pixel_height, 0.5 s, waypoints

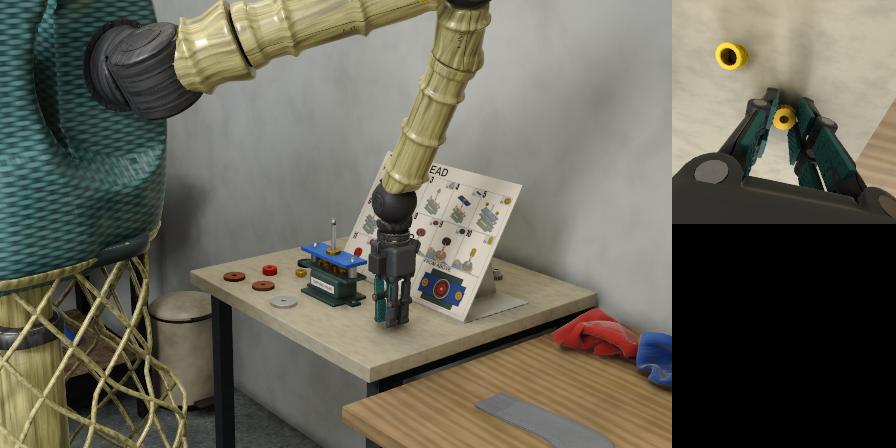R 115 679 1712, 0 100 0, 57 0 -82, 22. Base. Camera 708, 0 28 96, 100 -1 0

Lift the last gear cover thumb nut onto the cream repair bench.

R390317020500500500478 B500500500
